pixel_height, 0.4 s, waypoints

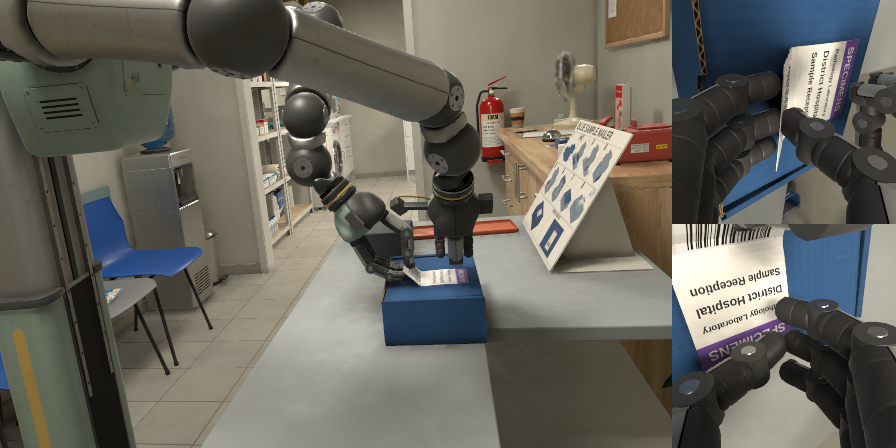R 170 277 913, 8 81 58, 13 -58 80, 0, tips 0 -7 144, 23 4 146, 0 7 148, -23 3 146. L 87 290 922, 62 78 -9, 77 -62 -12, 0, tips 0 6 143, 23 -11 147, 0 -7 144, -23 -11 147. Base. Camera 393, -2 22 97, 99 10 0

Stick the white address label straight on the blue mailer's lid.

R453254112t500503499i500500500m500497499r500500500 L403262103t500491495i500501501m500516491r500500500 B500500500
